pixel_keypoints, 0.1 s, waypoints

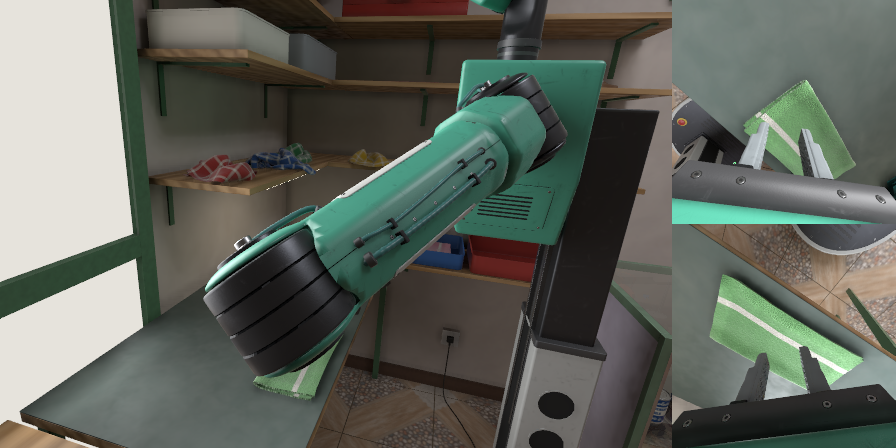R -15 241 902, -32 87 37, 40 48 -78, 38. L -108 271 780, -13 87 48, -47 -48 74, 37. Base. Camera 1387, 5 -96 -28

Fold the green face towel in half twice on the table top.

R505588486486638488493662485 L445626500440675504449708494 B500500500
